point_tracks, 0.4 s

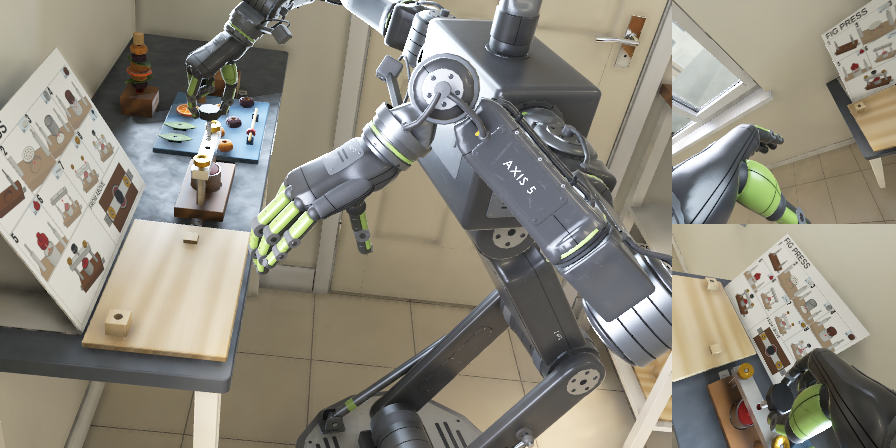R -228 -206 1369, -13 82 56, -85 20 -49, 22, tips 15 22 124, 15 73 125, 6 45 63, -10 42 56, -22 41 51. L -24 25 818, -13 82 56, 96 -4 28, 96, tips 15 12 123, 21 -106 124, 4 -106 125, -13 -107 122, -28 -104 102. Base. Camera 806, 13 -82 -56
0: (211.4, 45.9, 1.302)
1: (219.5, 107.5, 1.380)
2: (197.7, 110.4, 1.359)
3: (0.015, 0.022, 0.124)
4: (0.015, 0.073, 0.125)
5: (0.006, 0.045, 0.063)
6: (-0.010, 0.042, 0.056)
7: (-0.022, 0.041, 0.051)
10: (326.0, 149.3, 0.750)
11: (363.3, 243.5, 0.834)
12: (259.4, 249.3, 0.801)
13: (0.015, 0.012, 0.123)
14: (0.021, -0.106, 0.124)
15: (0.004, -0.106, 0.125)
16: (-0.013, -0.107, 0.122)
17: (-0.028, -0.104, 0.102)
base: (0.000, 0.000, 0.000)

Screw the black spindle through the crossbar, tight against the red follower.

0: (211.5, 50.1, 1.310)
1: (215.9, 111.5, 1.384)
2: (202.0, 113.5, 1.371)
3: (0.015, 0.036, 0.121)
4: (0.016, 0.058, 0.122)
6: (-0.011, 0.042, 0.056)
7: (-0.021, 0.041, 0.051)
10: (325.1, 150.3, 0.750)
11: (362.6, 244.3, 0.834)
12: (258.6, 250.1, 0.801)
